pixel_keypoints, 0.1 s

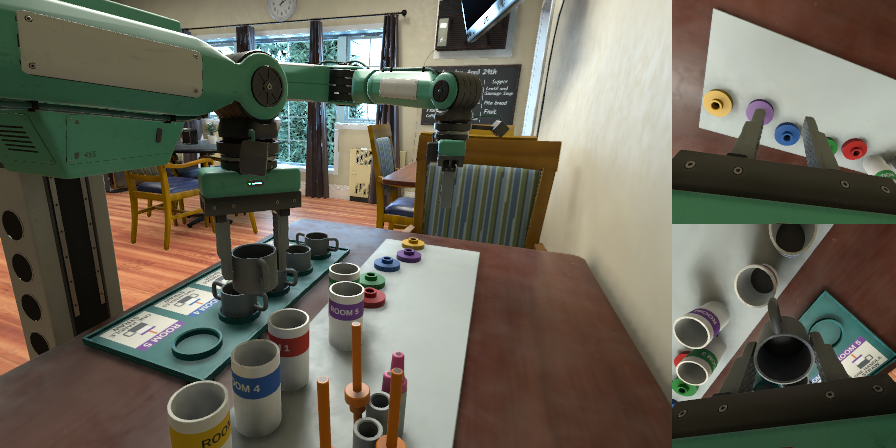R -102 50 474, -1 96 29, -90 11 -42, 56. L 224 -51 777, -2 96 28, -23 27 -93, 42. Base. Camera 326, 2 -96 -28

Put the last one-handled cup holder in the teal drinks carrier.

R392421513423553517371571507 L613373500 B500500500
